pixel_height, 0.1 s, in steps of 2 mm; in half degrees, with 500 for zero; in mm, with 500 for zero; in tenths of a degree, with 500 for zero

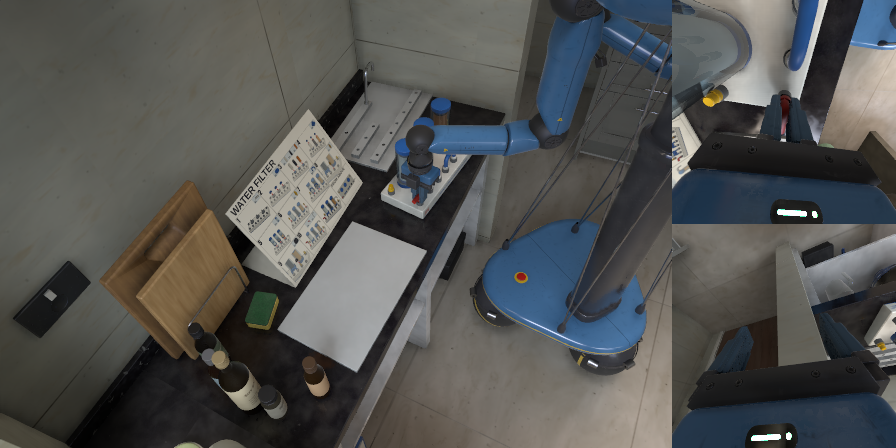R 551 1075 1348, -23 95 19, -62 0 -78, 94. L 89 1146 966, -1 100 0, 79 1 -61, 13. Base. Camera 1988, -11 79 61, 99 13 0

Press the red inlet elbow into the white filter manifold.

R555075456 L419197416500500500487 B500500500
